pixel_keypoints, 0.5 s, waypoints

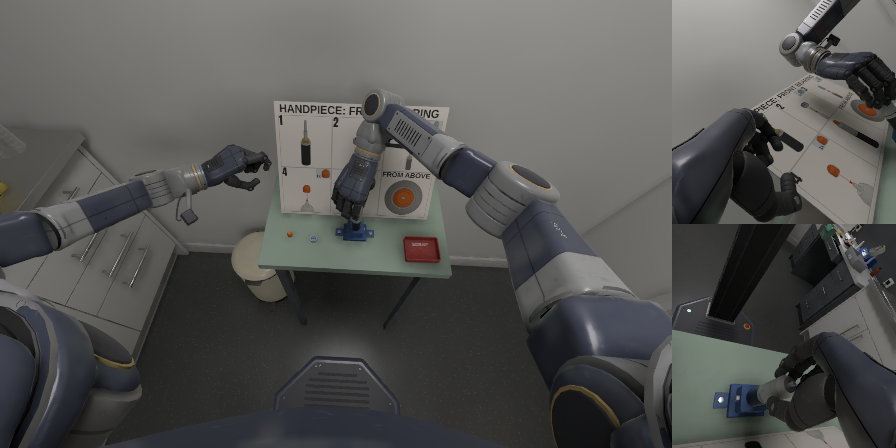R 53 -36 697, -1 52 86, -48 75 -46, 21, tips 17 29 124, 22 66 126, 4 64 125, -12 59 122, -28 61 109. L -175 -120 695, 62 8 78, -62 66 42, 16, tips 17 -25 106, 17 -69 108, 6 -43 75, -10 -40 66, -22 -39 59. Base. Head 3 58. Camera 692, 0 -52 -85

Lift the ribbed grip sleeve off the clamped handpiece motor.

R524429499524466502516487497t499497500i500503500m500504500r500511500l500511500 L383408500424436502433416497t500500500m500500499r500500499l500500500 B500500500
